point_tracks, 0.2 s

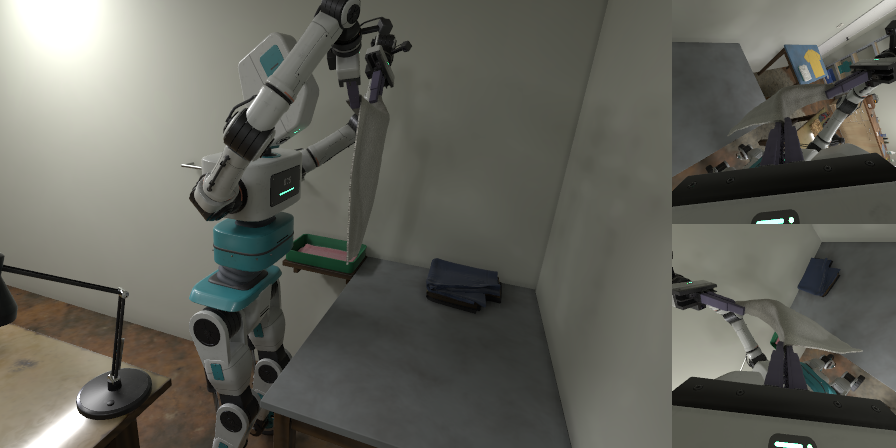R 47 -304 1011, 15 43 89, 1 90 -43, 3. L 113 -362 1194, -18 86 -48, -44 -50 -74, 3. Base. Camera 751, 6 -94 -32
0: (348.3, 63.0, 0.904)
1: (353.9, 97.0, 1.016)
2: (354.2, 104.2, 1.006)
10: (378.6, 71.9, 1.251)
11: (372.0, 96.9, 1.185)
12: (375.0, 102.7, 1.203)
base: (0.000, 0.000, 0.000)

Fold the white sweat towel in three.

0: (347.5, 62.6, 0.904)
1: (353.2, 97.2, 1.015)
2: (353.5, 103.4, 1.007)
10: (378.0, 71.6, 1.252)
11: (371.4, 96.6, 1.185)
12: (374.4, 102.4, 1.203)
base: (0.016, 0.000, -0.005)
